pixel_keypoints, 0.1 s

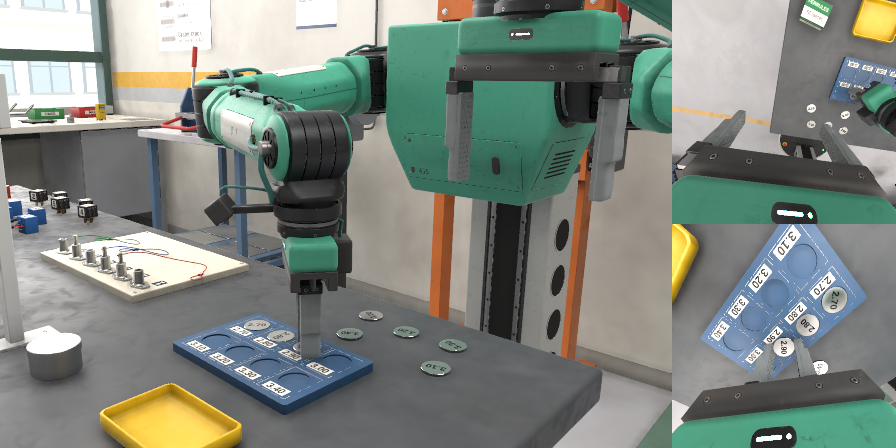R -30 124 662, -1 97 24, -16 -23 96, 30. L 151 -39 489, -1 97 24, -73 -17 66, 110. Camera 298, 1 -97 -23

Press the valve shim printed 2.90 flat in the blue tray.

R471510499475689488468652510 L698191501617413500769439500
